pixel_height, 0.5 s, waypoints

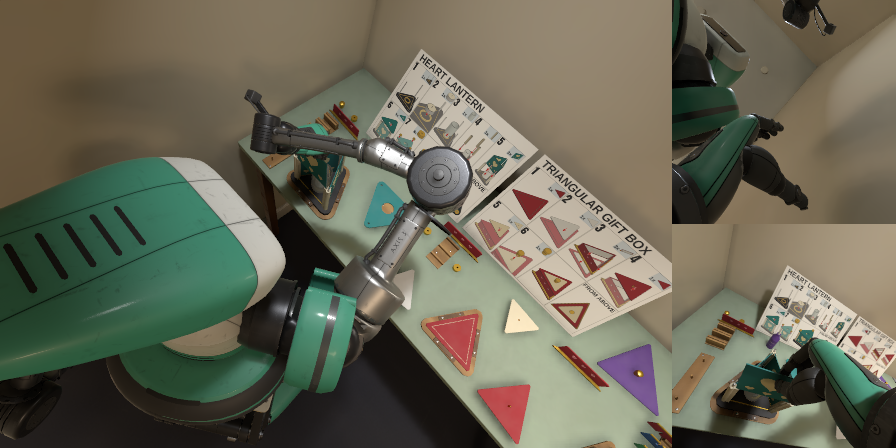R 10 726 497, 3 99 13, 86 -9 50, 0, tips 16 42 124, 18 53 125, 6 45 63, -10 43 56, -22 42 51. L -417 705 348, -51 -54 67, -60 78 17, 96, tips 15 12 123, 21 -106 124, 4 -106 125, -13 -107 122, -28 -104 102. Base. Camera 945, 9 92 39, 99 -10 0

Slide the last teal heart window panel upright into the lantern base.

R310154207504500503500t502510496i501489496m500499500r500499500l501499500 L108192240t500500500 B500500500
